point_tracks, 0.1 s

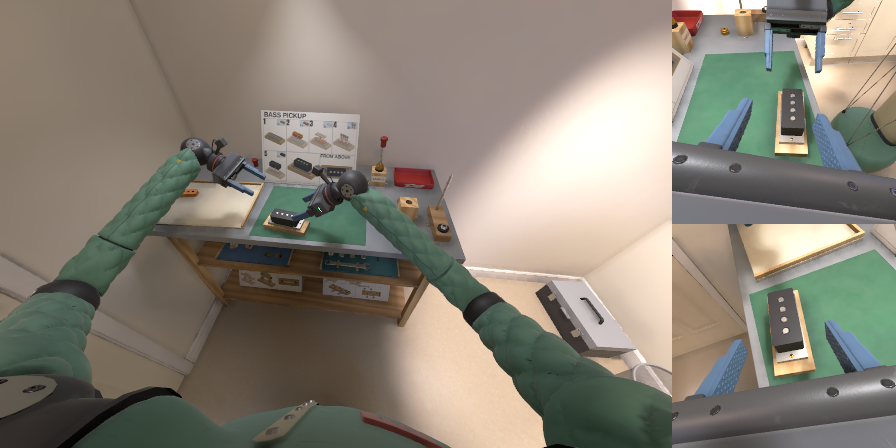R -116 -53 750, -78 26 56, 26 -69 67, 87. L -269 -134 754, 87 47 15, -33 78 -53, 68. Base. Camera 604, 0 -70 -71
0: (327.8, 195.3, 0.683)
1: (294.3, 217.8, 0.714)
2: (305.9, 197.2, 0.786)
10: (221.5, 164.8, 0.736)
11: (248.1, 192.4, 0.731)
12: (261.7, 174.5, 0.777)
base: (0.000, 0.000, 0.000)

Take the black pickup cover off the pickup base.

0: (325.8, 196.2, 0.685)
1: (292.6, 218.6, 0.717)
2: (304.3, 198.0, 0.789)
10: (232.9, 174.6, 0.736)
11: (258.9, 203.6, 0.736)
12: (271.4, 186.9, 0.791)
